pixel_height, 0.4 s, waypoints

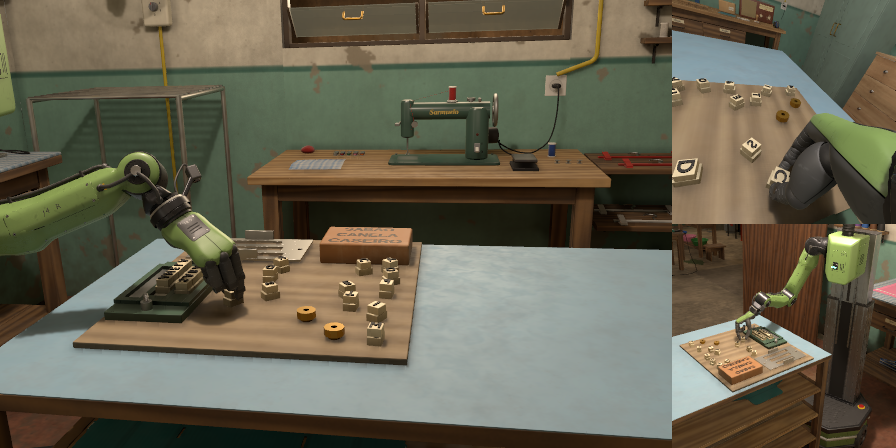R -176 372 950, 22 95 22, 71 0 -71, 8, tips 16 30 125, 15 62 126, 7 44 71, -10 41 63. Base. Camera 407, -1 27 96, 100 3 0

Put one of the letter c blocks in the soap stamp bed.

R231289034500500500503t500498500i499502500m500500501r500500501 B500500500
